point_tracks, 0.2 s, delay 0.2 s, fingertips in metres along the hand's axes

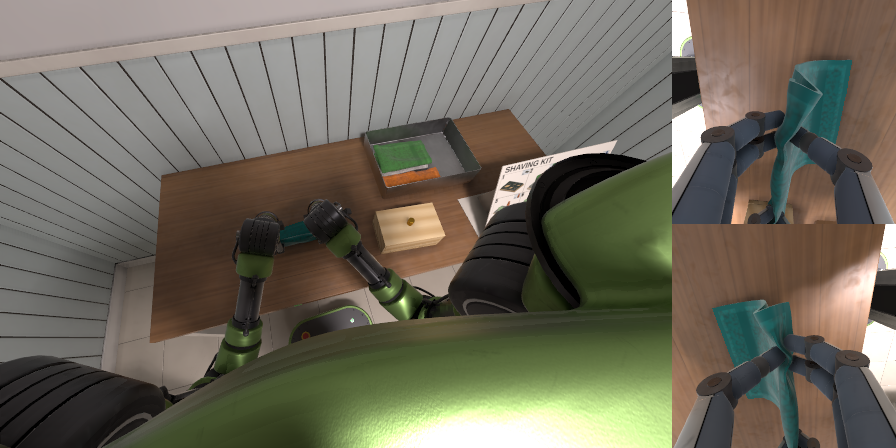R -43 28 769, 0 43 90, 26 87 -41, 0, tips 0 -7 142, 12 8 145, -12 8 145. L -182 62 753, 0 43 91, -26 -87 41, 0, tips 0 8 143, 12 -7 145, -12 -7 145. Base. Camera 860, 0 -43 -90
0: (319.7, 214.5, 0.661)
1: (320.9, 229.0, 0.773)
2: (322.4, 234.6, 0.765)
3 thumb: (0.000, -0.007, 0.142)
4 index: (0.012, 0.008, 0.145)
5 middle: (-0.012, 0.008, 0.145)
10: (266.6, 227.1, 0.644)
11: (276.1, 240.0, 0.757)
12: (277.1, 245.8, 0.748)
13 thumb: (0.000, 0.008, 0.143)
14 index: (0.012, -0.007, 0.145)
15 middle: (-0.012, -0.007, 0.145)
base: (0.000, 0.000, 0.000)

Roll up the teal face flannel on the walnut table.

0: (317.6, 198.0, 0.600)
1: (319.2, 216.4, 0.712)
2: (321.0, 222.3, 0.704)
3 thumb: (0.000, 0.007, 0.135)
4 index: (0.012, -0.002, 0.140)
5 middle: (-0.012, -0.003, 0.140)
10: (259.3, 212.8, 0.582)
11: (270.6, 229.5, 0.694)
12: (271.8, 235.7, 0.685)
13 thumb: (0.000, -0.006, 0.136)
14 index: (0.012, 0.004, 0.140)
15 middle: (-0.012, 0.004, 0.140)
